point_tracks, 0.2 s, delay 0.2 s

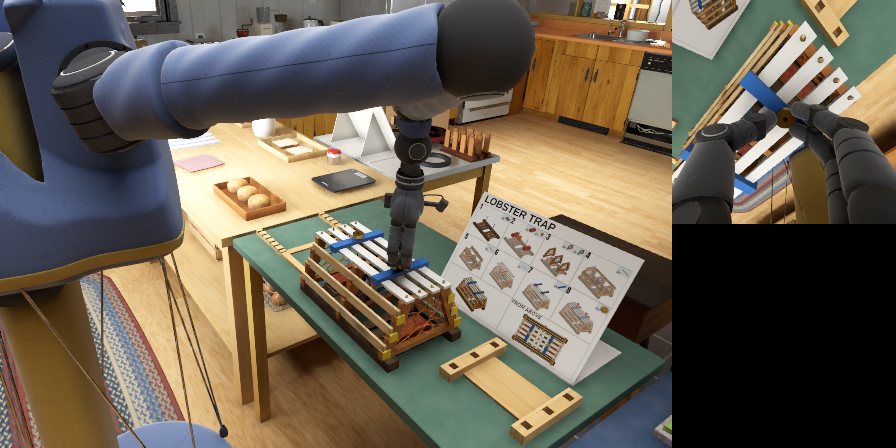R 150 79 1166, -3 90 43, -27 41 -87, 16, tips 0 -21 176, 15 18 177, -15 18 177. Camera 1575, 1 -89 -45
0: (405.8, 209.3, 1.114)
1: (402.4, 254.0, 1.182)
2: (399.8, 261.4, 1.150)
3: (0.000, -0.021, 0.176)
4: (0.015, 0.018, 0.177)
5: (-0.015, 0.018, 0.177)

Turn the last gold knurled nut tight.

0: (407.7, 210.3, 1.112)
1: (405.9, 257.3, 1.169)
2: (398.2, 259.3, 1.160)
3: (0.000, -0.008, 0.171)
4: (0.015, 0.009, 0.174)
5: (-0.015, 0.009, 0.174)
